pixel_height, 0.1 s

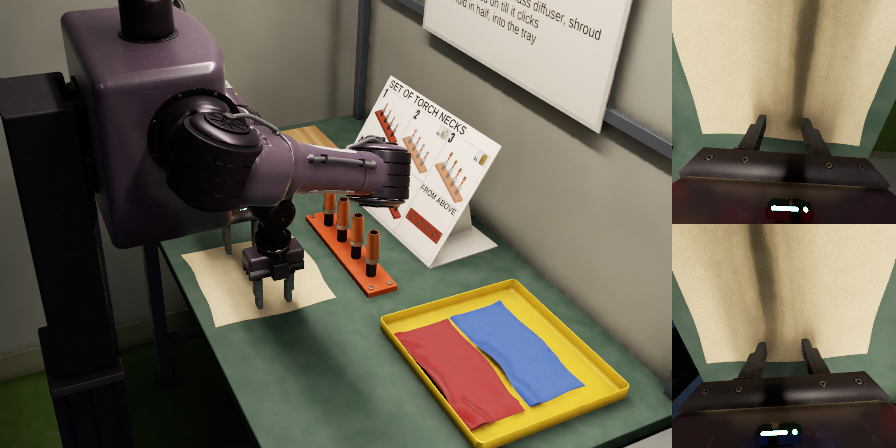R -92 952 1191, 0 100 0, 91 0 41, 50. L -175 953 1374, 0 100 -1, -91 0 -41, 51. Base. Camera 970, 2 54 84, 100 -3 0

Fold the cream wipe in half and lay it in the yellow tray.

R272298016 L241245017500500500500 B500500500
